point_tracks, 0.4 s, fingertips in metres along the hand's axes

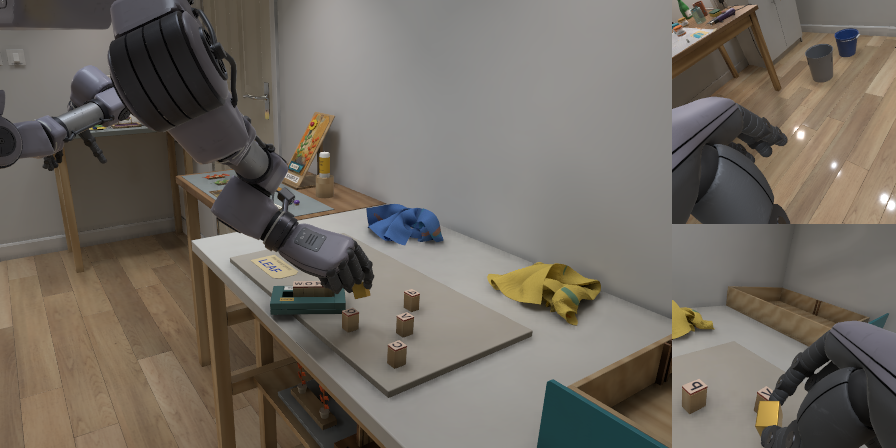R 33 99 857, 46 74 48, 79 -9 -61, 6, tips 16 32 124, 22 62 125, 5 45 63, -12 43 56, -28 40 51. L -643 -160 1339, 5 80 59, 100 -3 -4, 96, tips 15 12 123, 26 -105 124, 5 -106 125, -16 -106 122, -40 -102 103. Base. Camera 458, 0 -95 -32
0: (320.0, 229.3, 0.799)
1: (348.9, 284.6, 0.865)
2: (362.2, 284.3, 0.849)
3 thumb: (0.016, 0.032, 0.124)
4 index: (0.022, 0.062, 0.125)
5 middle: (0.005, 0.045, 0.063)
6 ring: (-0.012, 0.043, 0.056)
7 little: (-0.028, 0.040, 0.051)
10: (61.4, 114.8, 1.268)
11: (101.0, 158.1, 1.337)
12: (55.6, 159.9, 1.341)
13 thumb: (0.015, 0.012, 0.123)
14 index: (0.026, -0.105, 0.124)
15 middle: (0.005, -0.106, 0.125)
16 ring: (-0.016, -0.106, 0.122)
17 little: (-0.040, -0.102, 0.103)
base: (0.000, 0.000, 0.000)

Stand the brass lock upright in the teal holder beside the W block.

0: (301.8, 229.9, 0.808)
1: (336.3, 279.7, 0.878)
2: (344.4, 281.9, 0.863)
3 thumb: (0.021, 0.055, 0.115)
4 index: (0.020, 0.038, 0.115)
7 little: (-0.027, 0.040, 0.051)
10: (61.6, 114.7, 1.268)
11: (101.3, 158.0, 1.337)
12: (55.9, 159.9, 1.341)
